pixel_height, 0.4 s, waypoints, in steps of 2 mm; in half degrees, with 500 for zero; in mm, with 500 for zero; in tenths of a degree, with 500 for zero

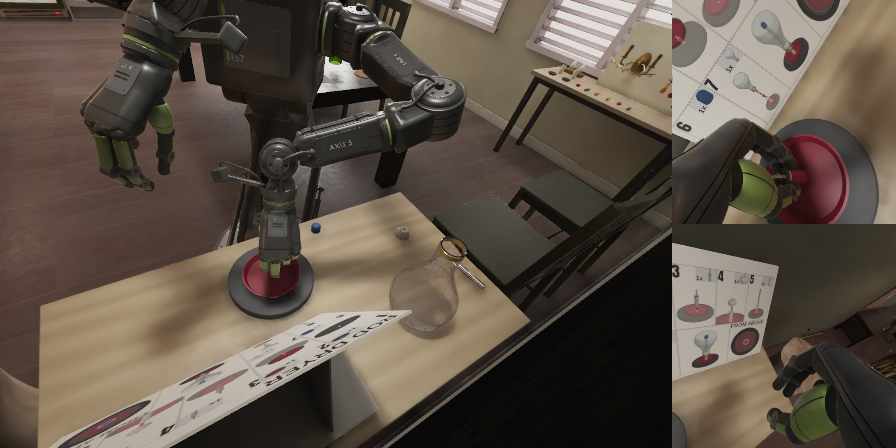R -212 288 345, -1 100 1, -42 0 -91, 19, tips 15 30 124, 24 64 125, 6 64 125, -10 40 66, -21 39 59. L -64 537 400, -2 98 21, -10 -21 97, 12, tips 16 -32 124, 24 -59 126, 6 -60 126, -10 -41 57, -21 -41 52. Base. Camera 1379, 10 71 70, 99 -13 0

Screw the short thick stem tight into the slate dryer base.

R152172545500500500501t500500500i500500500m500499500r500500500l501500500 L271259421500591501488t500483494i498511496m500509496r500498499l500499499 B500500500
